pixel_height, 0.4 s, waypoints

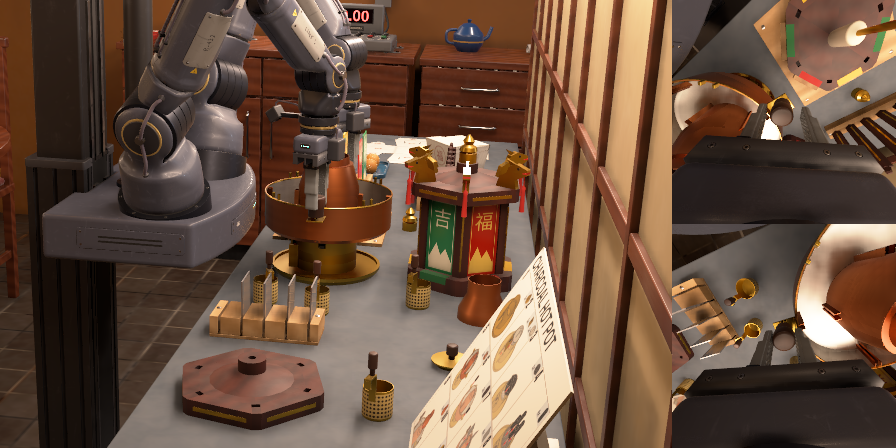R -18 477 1759, 0 100 0, 37 0 93, 30. L 28 479 2042, 0 100 0, 72 0 69, 48. Base. Camera 651, 1 28 96, 100 -4 0

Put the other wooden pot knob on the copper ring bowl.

R315201171500500500492 L340164172500500500476 B500500500
